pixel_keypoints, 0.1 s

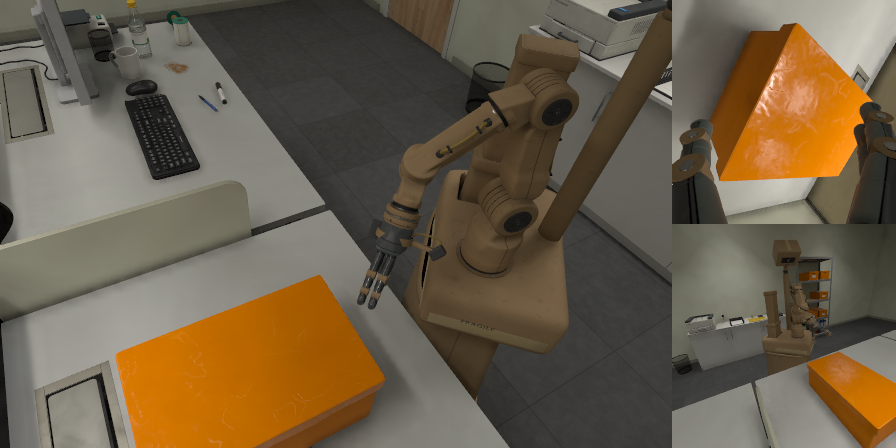R 71 115 809, -29 93 24, -32 14 -94, 106, tips 0 -64 122, 10 63 123, -10 62 123. Camera 928, 6 -69 -72

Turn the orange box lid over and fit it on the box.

done
